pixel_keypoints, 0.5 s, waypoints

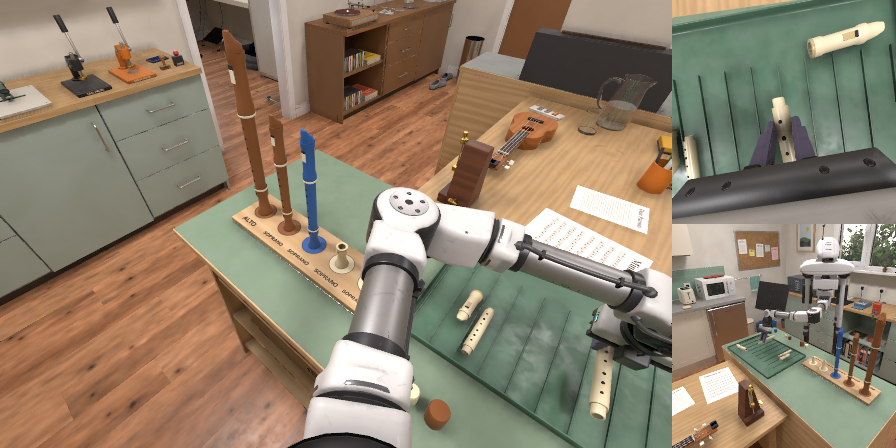R 484 221 586, 24 49 84, 82 37 -45, 21. Base. Camera 645, 0 -73 -69

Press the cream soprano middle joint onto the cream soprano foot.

R728615503706634495718634515 B500500500
